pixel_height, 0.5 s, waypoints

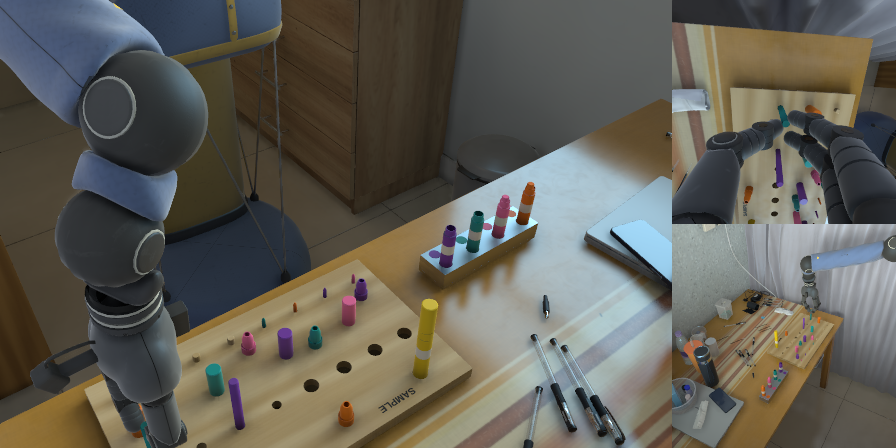R -186 577 381, -7 100 6, -57 -9 82, 2, tips 0 -12 178, 15 14 179, -15 11 178. Base. Camera 686, 0 64 77, 100 0 0

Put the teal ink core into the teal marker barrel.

R149410125500500500498t500504498i500496499m500498500 B500500500
